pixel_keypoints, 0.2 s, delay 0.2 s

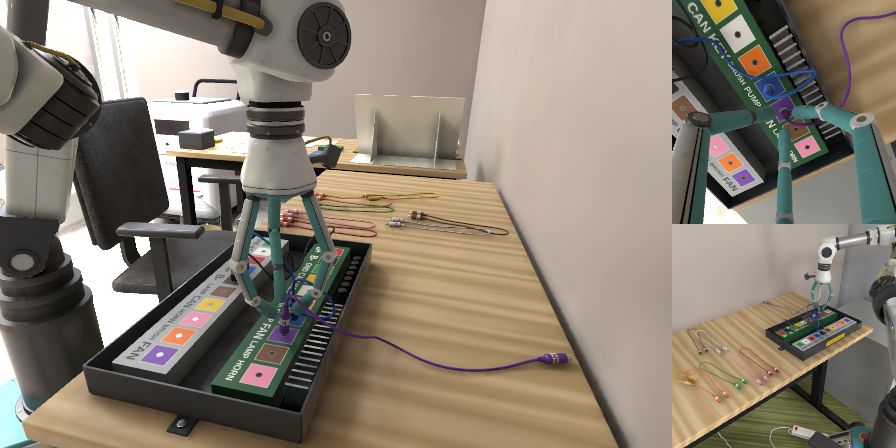R -65 96 486, -1 93 36, 27 35 -90, 22, tips 0 -17 199, 16 9 200, -14 9 199. Base. Camera 346, 2 -93 -36

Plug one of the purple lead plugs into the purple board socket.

R446479505446605499451629507t500500500i498500500m501499500 B500500500
